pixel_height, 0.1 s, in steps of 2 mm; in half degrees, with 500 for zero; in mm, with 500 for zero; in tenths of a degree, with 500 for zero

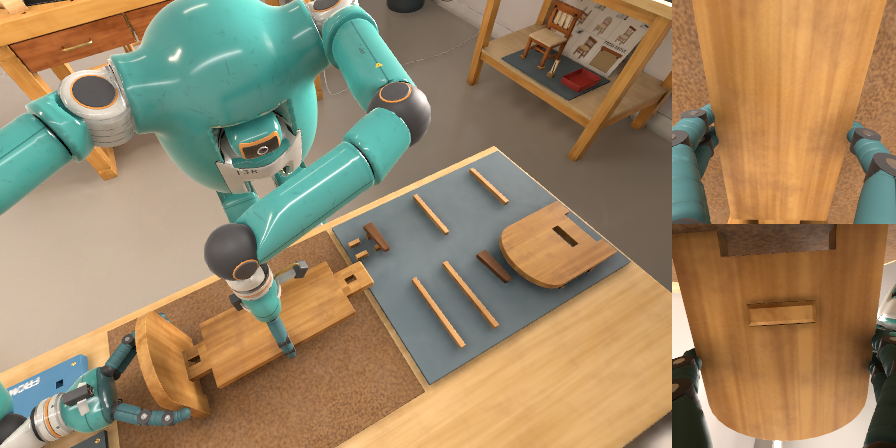R -312 567 136, 88 14 46, -47 -1 89, 126, tips 0 -82 141, 12 81 141, -12 82 141. L -155 598 219, 1 100 -1, 46 -1 -89, 114, tips 0 65 147, 12 -66 147, -12 -65 147. Base. Camera 1445, -6 81 58, 100 8 0

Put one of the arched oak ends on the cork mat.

R171364438500500500500t500532509i500475508m500472509 L272319424500500500485t500465501i500529503m500527503 B500500500
